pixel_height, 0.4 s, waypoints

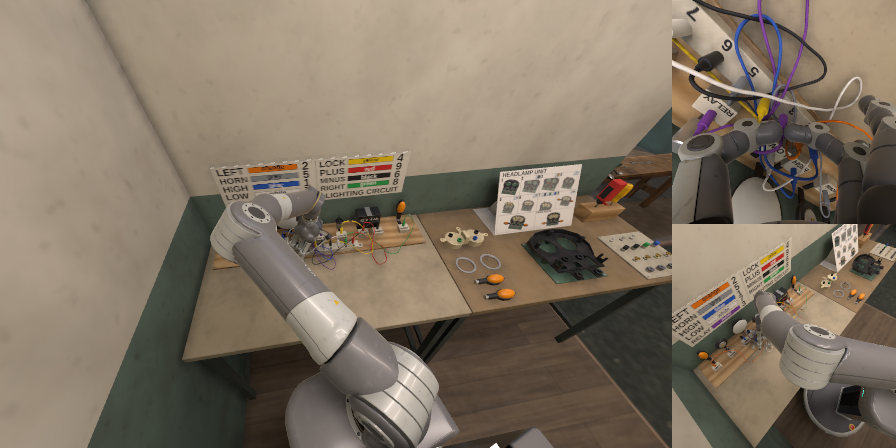R -120 828 698, -12 99 10, -57 1 -82, 1, tips 0 -14 158, 30 94 176, 0 10 159, -30 103 174. Base. Camera 890, 0 71 71, 100 0 0

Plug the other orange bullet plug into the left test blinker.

R308245054497500499499t500517491m500473483r500505497 B500500501
